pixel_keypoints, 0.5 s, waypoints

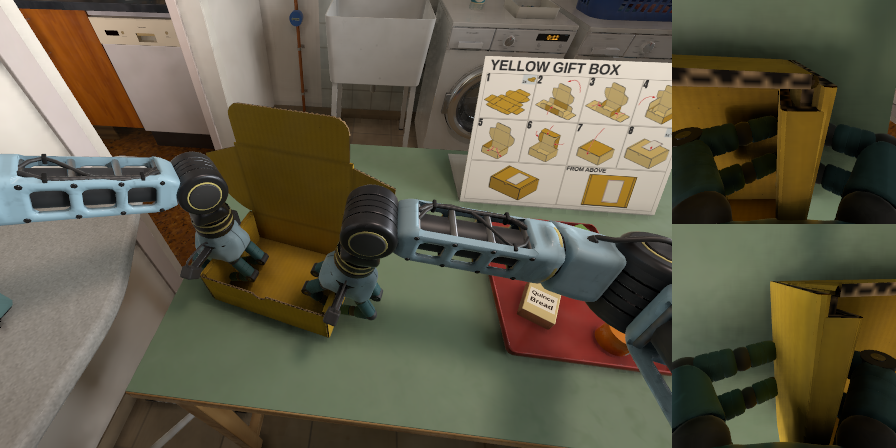R 3 135 535, -17 62 76, -92 -37 9, 3, tips 19 -11 106, 19 8 108, -19 8 107, -19 -11 106. L -191 93 591, 1 68 73, -95 -22 21, 8, tips 19 13 107, 19 -11 106, -19 -12 107, -19 11 107. Base. Head 2 47. Camera 493, 0 -68 -73

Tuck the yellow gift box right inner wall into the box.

R505559518508620508497616511t500501500i500493494m500493494r500505498 L383511506395570504405575506t500500500i500501499m500502499r500500500 B500500500
